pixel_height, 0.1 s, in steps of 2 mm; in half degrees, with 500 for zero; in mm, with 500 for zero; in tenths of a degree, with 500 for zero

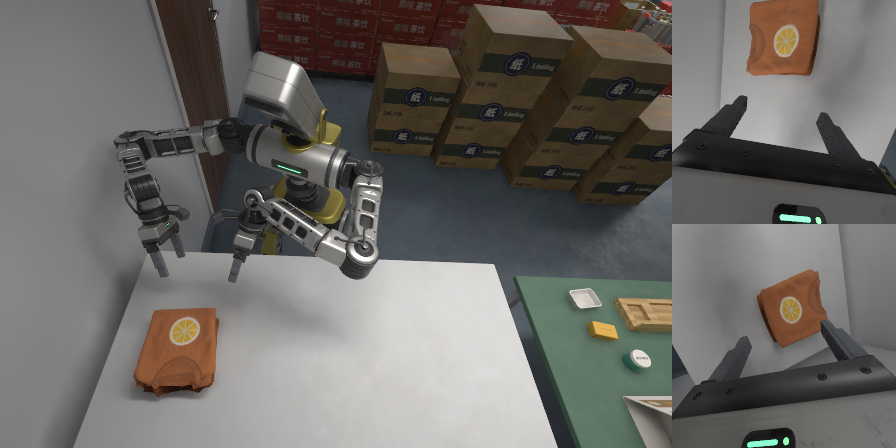R -359 830 490, 25 84 -49, -3 -50 -87, 98. L -186 831 486, -27 84 -48, 2 50 87, 98. Base. Camera 1892, 8 78 62, 100 -10 0

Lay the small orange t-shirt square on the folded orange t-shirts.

R180253535502503500503 L248260535502504498503 B500500500
